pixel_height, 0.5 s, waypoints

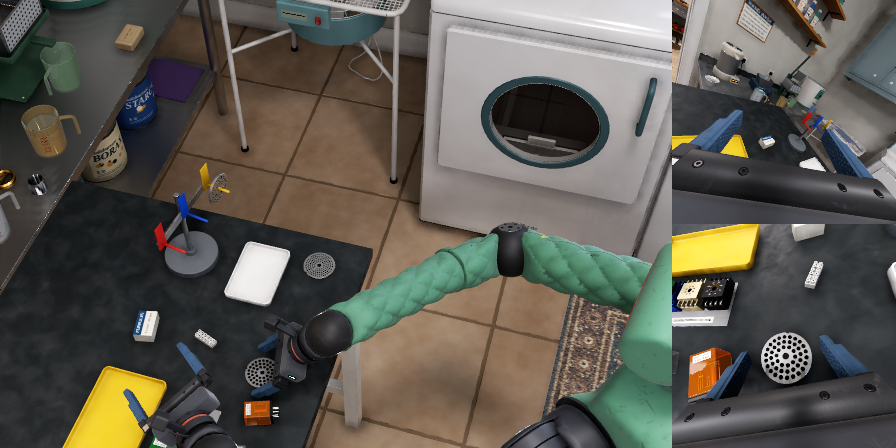R -209 1693 955, -68 73 5, 7 0 100, 95. L -359 1443 811, -56 7 82, 76 -33 55, 110. Camera 1711, -3 79 62, 100 4 0

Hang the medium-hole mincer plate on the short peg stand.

R261369017500500500447 L156372267500500500500
